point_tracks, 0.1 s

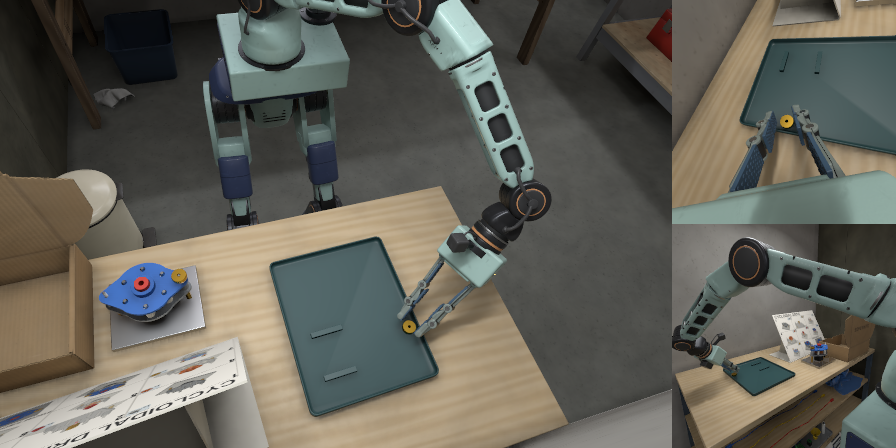R 146 170 810, -57 76 29, -67 -64 36, 30. Base. Camera 806, 8 -55 -83
0: (458.8, 268.2, 0.775)
1: (425.7, 326.8, 0.801)
2: (405.4, 307.0, 0.819)
base: (0.000, 0.000, 0.000)

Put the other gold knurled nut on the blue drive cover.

0: (455.4, 272.7, 0.787)
1: (422.9, 330.3, 0.812)
2: (403.0, 310.8, 0.830)
